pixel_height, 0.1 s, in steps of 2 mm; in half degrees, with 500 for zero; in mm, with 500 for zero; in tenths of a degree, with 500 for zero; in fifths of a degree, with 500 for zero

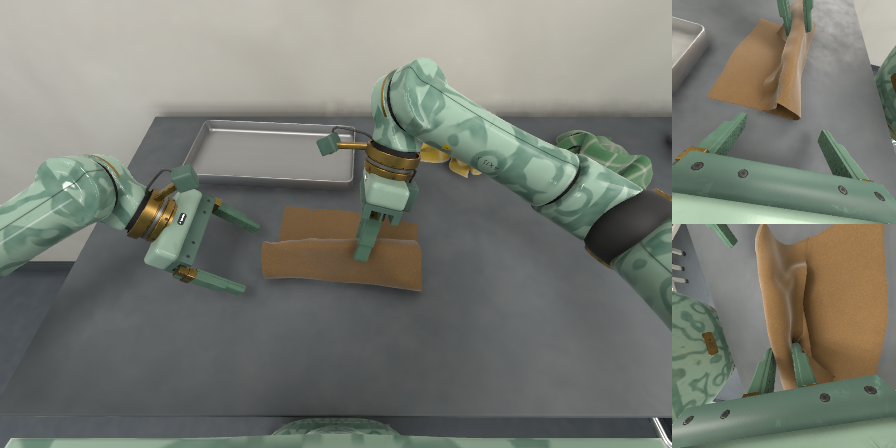R 39 392 232, -23 88 -42, 5 44 90, 23. L -145 417 232, 71 71 -4, -5 0 -100, 100. Base. Head 0 55. Camera 1317, 0 82 57, 100 0 0

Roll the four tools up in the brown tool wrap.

R361245462518500499496 L242254450 B500500500
